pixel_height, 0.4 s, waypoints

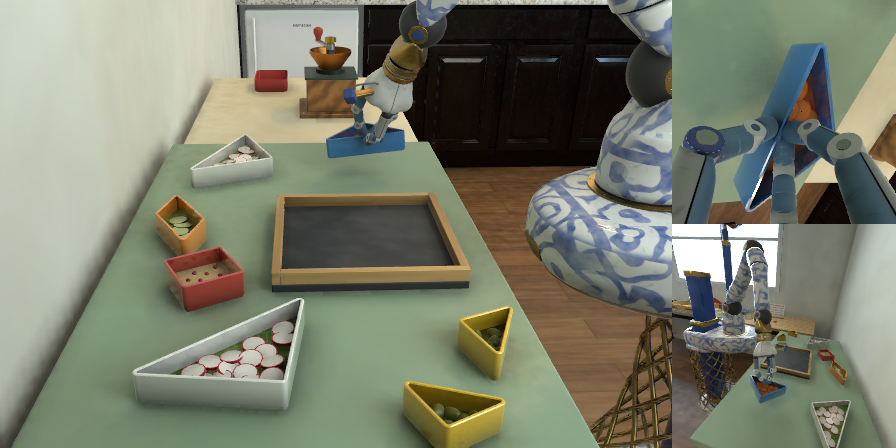R 62 374 1175, -30 85 43, -4 -46 89, 2, tips 0 -14 146, 5 4 147, -6 3 146. Base. Camera 459, 0 43 90, 100 -1 0

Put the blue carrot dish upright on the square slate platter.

R353139093500478510503t500515492i480488485m519489486 B500500500
